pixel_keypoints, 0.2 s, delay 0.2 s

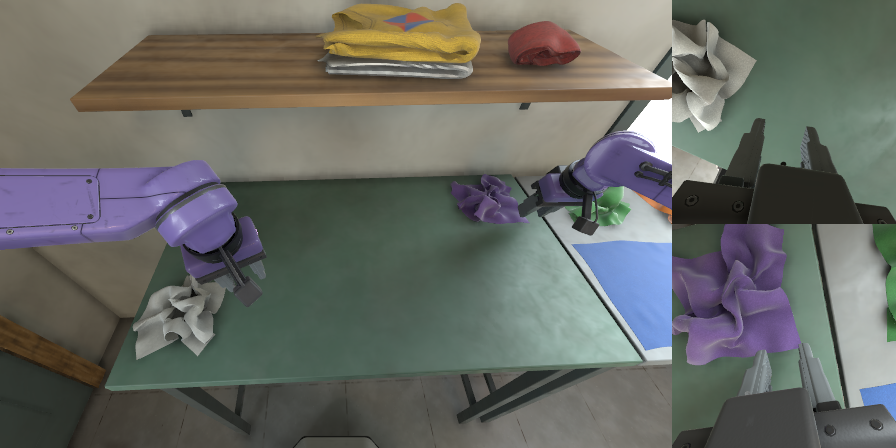R 441 -32 656, -1 34 94, 100 -1 2, 31. L -151 85 486, 1 51 86, 90 -38 22, 40. Base. Head 0 48. Camera 519, 0 -67 -74

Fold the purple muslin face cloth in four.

R733435524682472520704472520 L383526500 B500500500
